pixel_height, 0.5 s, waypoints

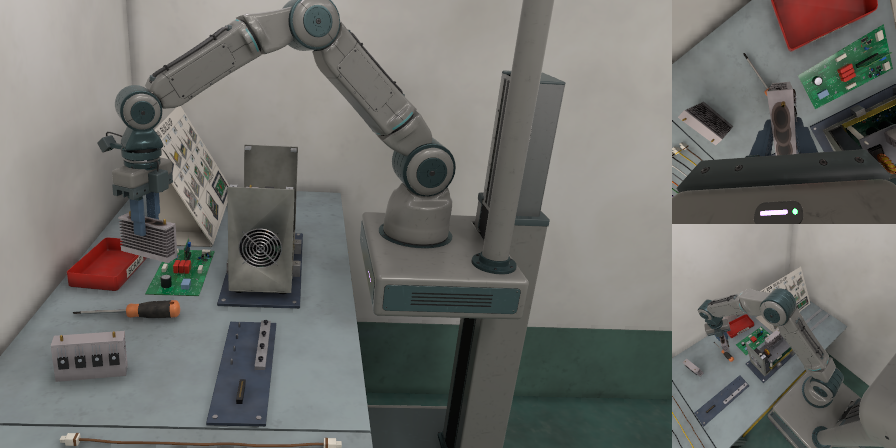R -333 456 1065, 0 100 1, 40 -1 92, 29. Base. Camera 639, 2 38 93, 100 -6 0

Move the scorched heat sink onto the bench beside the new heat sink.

R105285106500435500492 B500500500
